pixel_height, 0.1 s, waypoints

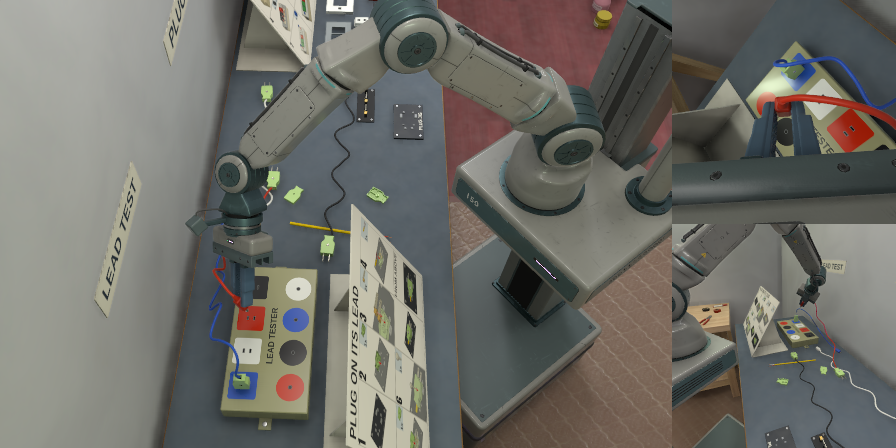R -168 1041 519, -4 74 -67, -70 46 55, 13. Base. Camera 1238, 0 84 54, 100 1 0

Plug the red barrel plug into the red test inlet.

R254320176503473523487 B500500500
